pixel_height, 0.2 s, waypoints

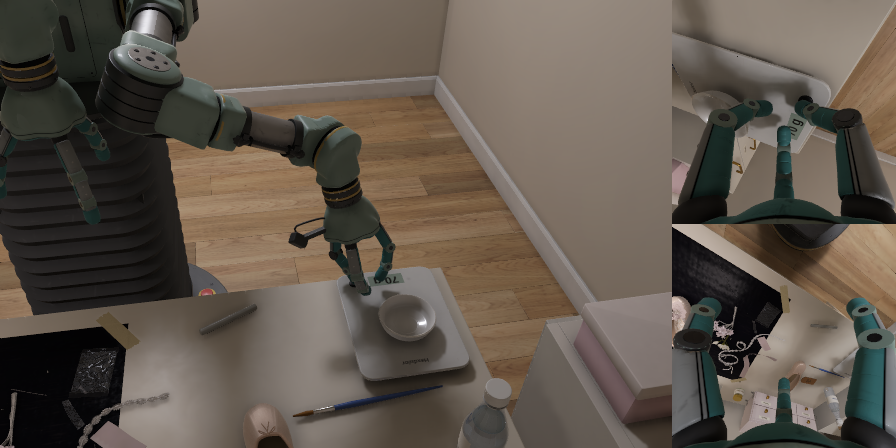R -345 488 664, 0 100 0, 98 0 19, 142, tips 0 -82 147, 71 41 147, -71 41 147. L 69 718 730, 27 94 -21, -75 34 56, 30, tips 0 23 147, 20 -12 147, -20 -12 147. Camera 761, 2 64 77, 100 -3 0

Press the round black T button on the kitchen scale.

R064183273500500500500 L366271058499500501501t500501500i501500500m499499500
